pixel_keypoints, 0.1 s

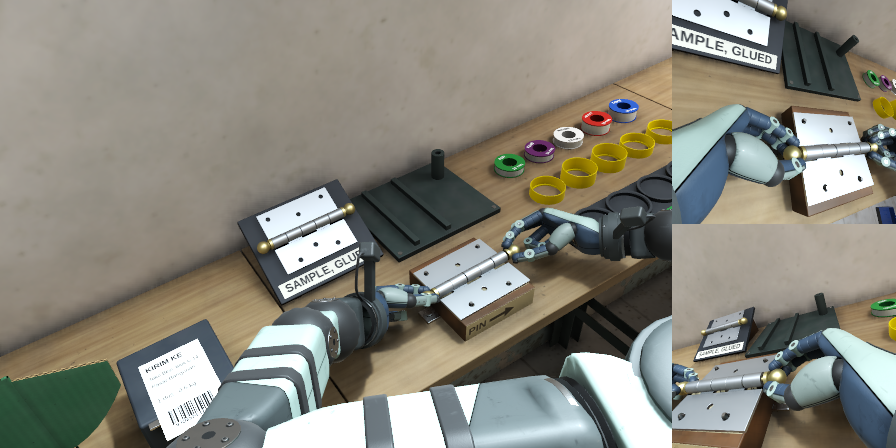R 252 37 852, -86 51 5, -33 -62 71, 11, tips 12 28 104, 20 49 105, 5 52 105, -9 36 47. L 120 98 803, 93 -3 36, 36 0 -93, 11, tips 13 -26 104, 20 -50 106, 5 -50 105, -8 -36 47. Base. Camera 646, -10 -76 -65

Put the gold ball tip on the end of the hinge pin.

R744463505680542501671534496t502512496i499494498m500494497r500500500 L506617500593609507585607494t502485495i498510496m500506497r500500500 B500500500
